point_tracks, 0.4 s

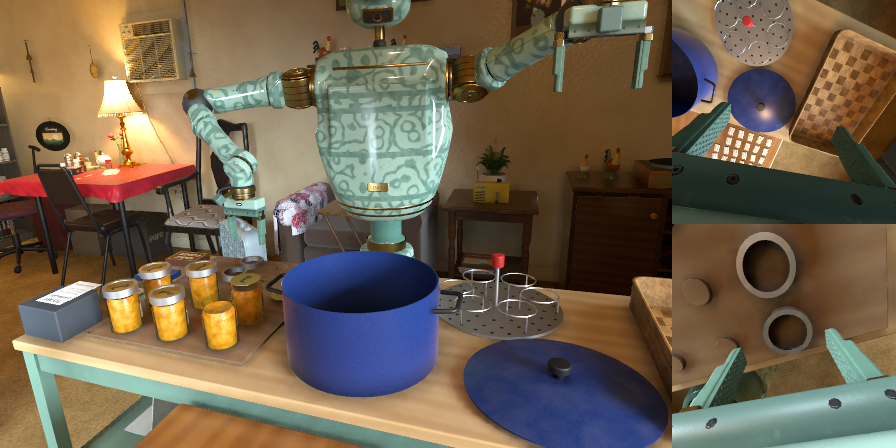R -253 42 1346, 4 96 28, -90 -8 42, 86. L 440 -238 792, 5 96 28, 97 2 -24, 110. Base. Camera 1282, -5 -96 -28
0: (242.8, 196.7, 1.313)
1: (262.3, 239.3, 1.324)
2: (231.9, 235.8, 1.369)
10: (603.7, 4.5, 0.758)
11: (639.2, 80.0, 0.777)
12: (554.1, 84.0, 0.807)
base: (0.000, 0.000, 0.000)

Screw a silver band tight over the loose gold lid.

0: (243.8, 204.7, 1.335)
1: (263.5, 246.3, 1.348)
2: (232.3, 243.2, 1.388)
10: (604.0, 4.8, 0.757)
11: (639.5, 80.3, 0.776)
12: (554.3, 84.3, 0.806)
